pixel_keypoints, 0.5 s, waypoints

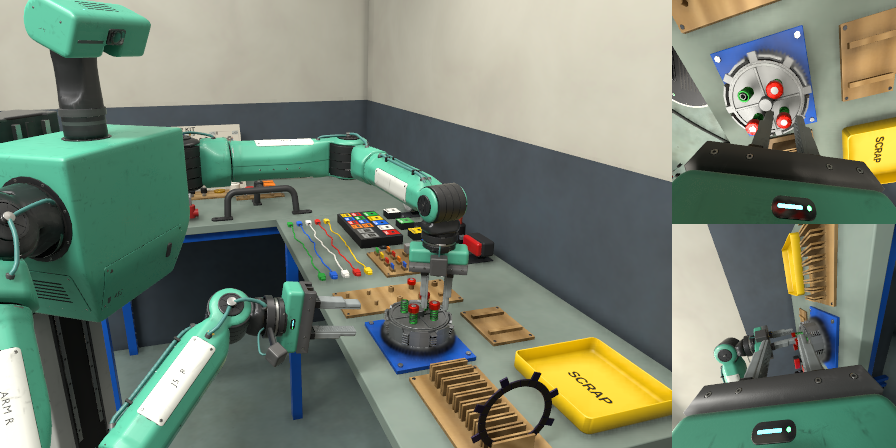R 25 162 875, 95 6 30, -15 95 28, 40. L 199 157 1020, 0 94 33, 99 5 -15, 31. Base. Camera 585, 0 -95 -33

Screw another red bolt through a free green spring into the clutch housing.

R445637500 L601532499606616500588613499 B500500500
